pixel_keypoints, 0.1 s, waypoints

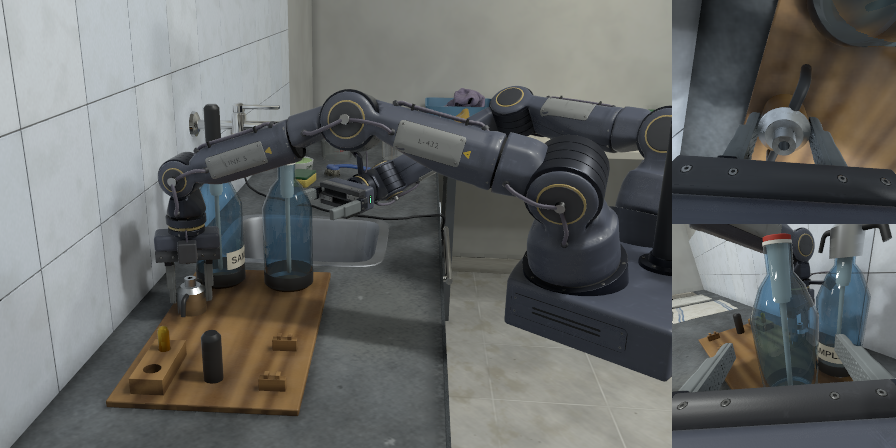R -44 -33 1424, -69 27 -67, -72 -22 66, 110. L -262 127 1299, 0 95 33, 99 -5 16, 51. Base. Camera 587, 0 -95 -33

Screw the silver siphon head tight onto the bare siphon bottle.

R507455487490489487444468487 L349486491371579492337582493 B500500499
